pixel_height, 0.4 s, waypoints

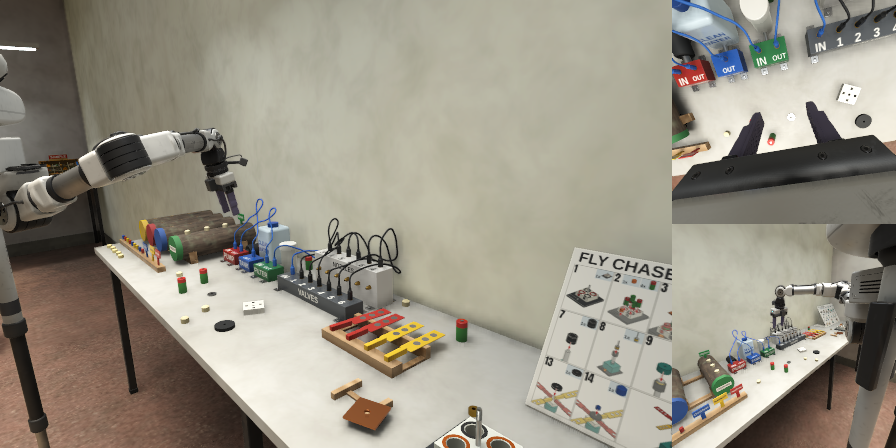R -343 243 1346, 17 98 13, 62 0 -79, 60. Base. Camera 504, -1 22 98, 100 4 0

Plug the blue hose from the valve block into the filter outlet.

done
